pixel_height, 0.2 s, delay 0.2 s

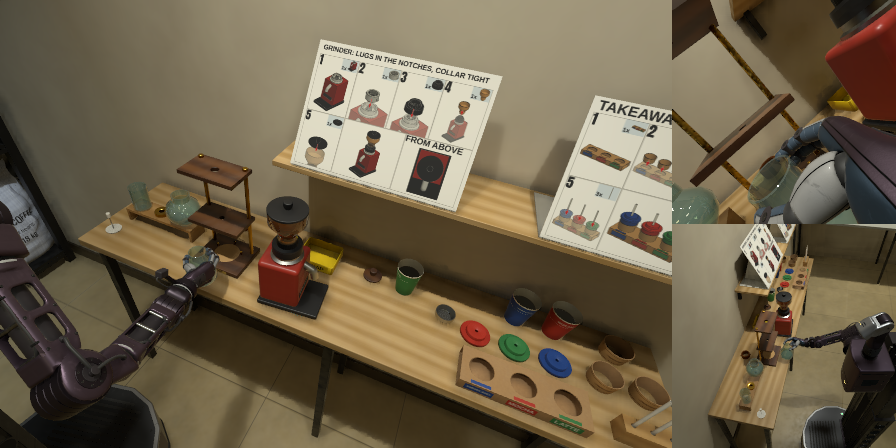R -321 741 705, -43 15 89, 90 0 44, 44, tips 12 11 105, 20 68 105, 5 68 105, -9 36 47, -18 35 43. Base. Camera 867, 6 64 77, 100 -10 0

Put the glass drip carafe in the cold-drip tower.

R210243121500500500485t503519497i499491499m499491499r500500500l500500500 B500500500
